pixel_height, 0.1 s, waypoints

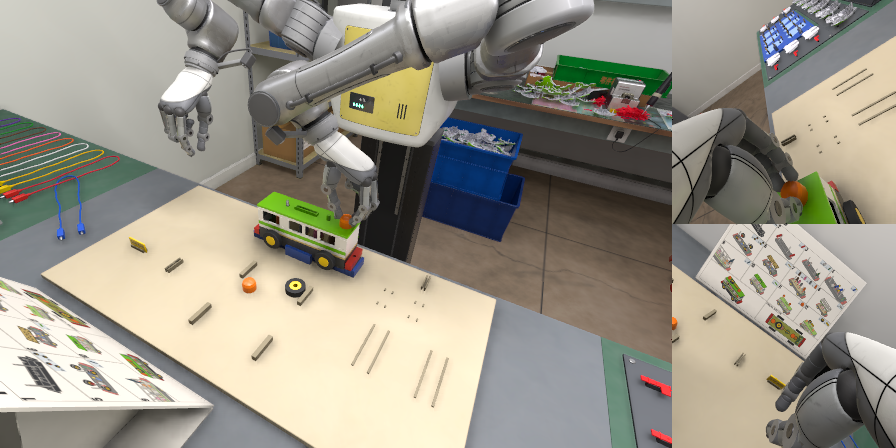R -270 321 678, 0 100 0, -47 0 -88, 3, tips 16 37 134, 17 65 135, 7 47 80, -11 44 71. L 43 371 535, 0 100 1, -94 0 33, 14, tips 16 -35 134, 25 -66 135, 7 -66 135, -11 -46 61. Base. Camera 505, 4 59 80, 100 -6 0

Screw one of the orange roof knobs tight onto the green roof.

R195146185500501500499t500500500i500500500m500499499r500500500 L346215132500601500486t502483494i499508498m500510496r500499499 B500500500
